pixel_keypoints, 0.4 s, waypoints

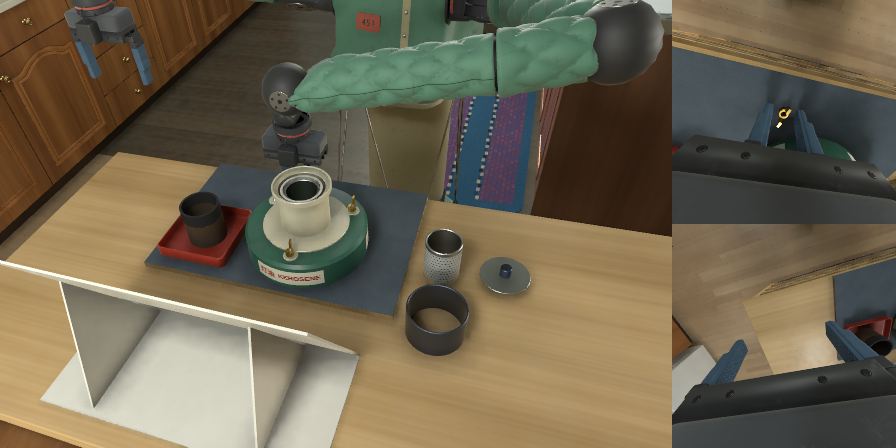R -411 -287 987, 6 73 68, 94 19 -29, 110. L -69 -76 1019, 6 73 68, 95 17 -27, 30. Camera 663, -6 -73 -68

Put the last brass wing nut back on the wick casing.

R261180500258270500313279500 L457364500469442504459439496
